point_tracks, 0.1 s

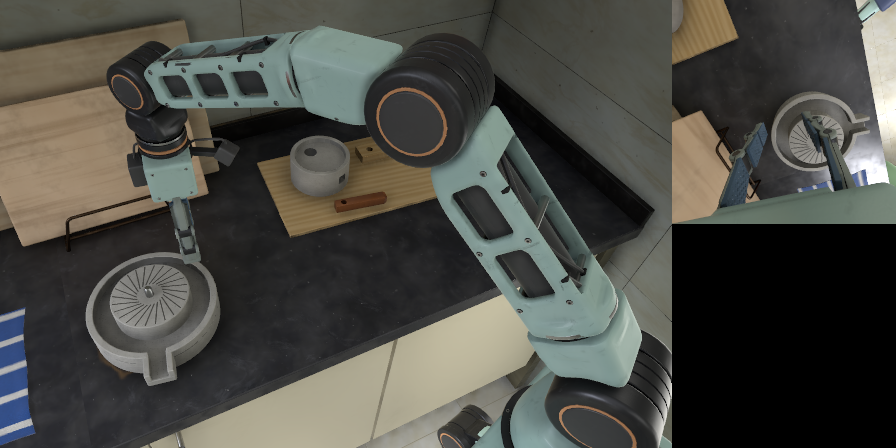R -233 16 835, -4 67 74, 31 71 -63, 63. Base. Camera 771, 4 -67 -74
0: (171.7, 177.1, 0.746)
1: (182.4, 214.6, 0.861)
2: (189.9, 253.2, 0.809)
base: (0.000, 0.000, 0.000)

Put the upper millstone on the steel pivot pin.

0: (203.9, 153.3, 0.779)
1: (216.6, 187.6, 0.902)
2: (211.9, 233.8, 0.834)
